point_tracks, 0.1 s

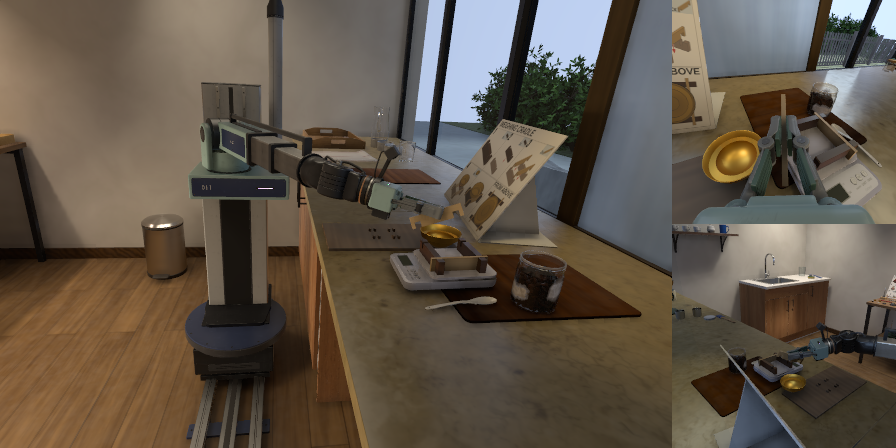R 206 -26 813, 92 30 -26, -32 18 -93, 5. Base. Camera 352, 5 -94 -34
0: (379.8, 193.7, 0.844)
1: (435.3, 209.3, 0.825)
2: (434.2, 211.2, 0.801)
base: (0.000, 0.000, 0.000)

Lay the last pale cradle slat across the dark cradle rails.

0: (384.1, 192.1, 0.804)
1: (438.9, 212.4, 0.808)
2: (440.1, 214.3, 0.789)
